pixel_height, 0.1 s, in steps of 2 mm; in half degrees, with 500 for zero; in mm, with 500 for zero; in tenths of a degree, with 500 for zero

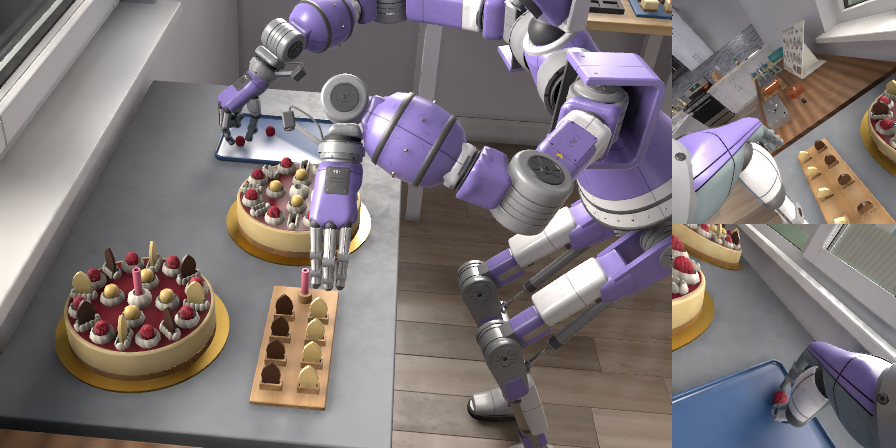R -163 933 1569, 0 100 0, -90 0 -44, 11, tips 15 29 124, 15 66 125, 7 43 74, -10 41 66. L 15 773 979, 1 100 0, 8 0 100, 96, tips 15 12 123, 21 -106 124, 4 -106 125, -13 -107 122. Base. Camera 1756, 2 59 81, 100 -4 0

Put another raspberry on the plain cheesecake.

R239136411500500500495t500504500i500496500m500500500r500500500
